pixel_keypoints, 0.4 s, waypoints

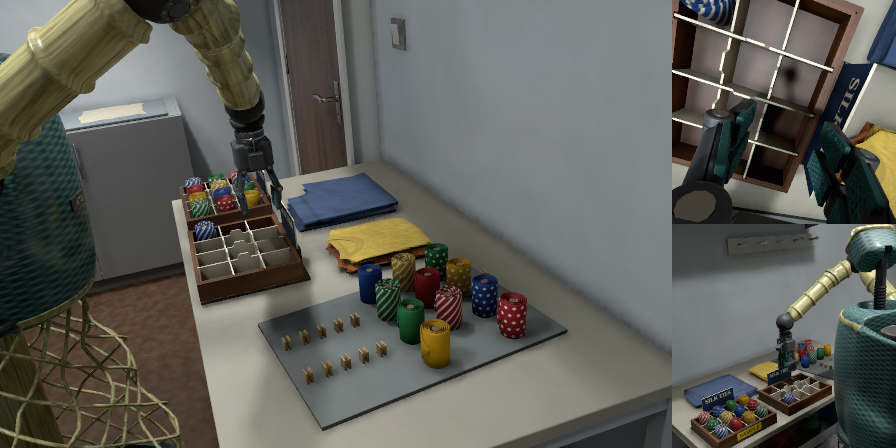R -172 -48 1327, 9 91 41, 94 -21 26, 62. Base. Camera 630, -9 -91 -41

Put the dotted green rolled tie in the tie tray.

R478397454467481455500470456 B500500500
